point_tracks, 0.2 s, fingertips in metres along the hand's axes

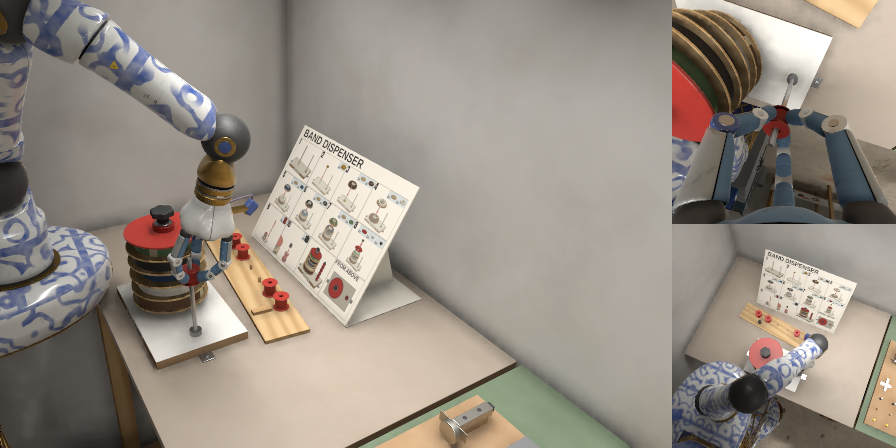R -240 83 966, -29 84 45, 29 53 -80, 18, tips 0 -19 147, 9 6 144, -19 10 147. Base. Camera 676, 4 -89 -46
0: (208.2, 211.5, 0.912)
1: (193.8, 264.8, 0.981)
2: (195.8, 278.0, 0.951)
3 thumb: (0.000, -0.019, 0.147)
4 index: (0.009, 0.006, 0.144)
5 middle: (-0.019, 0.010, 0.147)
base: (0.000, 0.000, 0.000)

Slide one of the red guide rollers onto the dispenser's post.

0: (216.0, 224.9, 0.920)
1: (195.3, 276.4, 0.984)
2: (196.3, 285.0, 0.966)
3 thumb: (0.000, -0.013, 0.144)
4 index: (0.009, 0.005, 0.143)
5 middle: (-0.010, 0.003, 0.142)
